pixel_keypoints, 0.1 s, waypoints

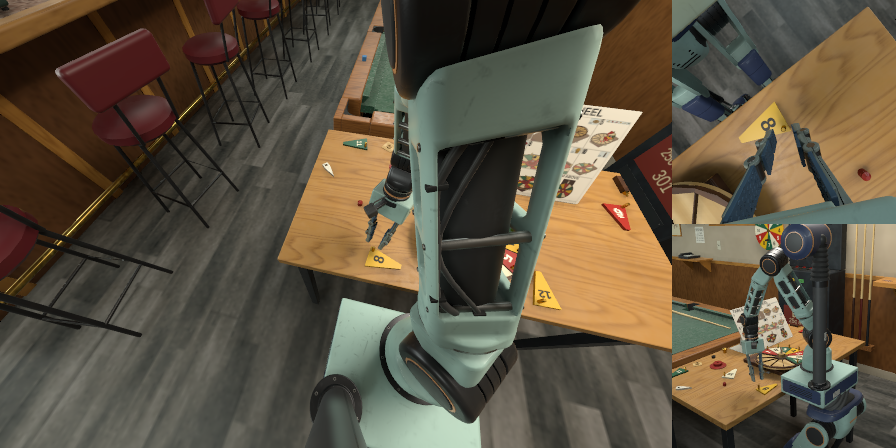R 119 43 655, -11 65 76, -81 -50 31, 30. Base. Camera 660, 0 -52 -86

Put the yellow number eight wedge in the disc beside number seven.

R550484522546532519531519519 B500500500
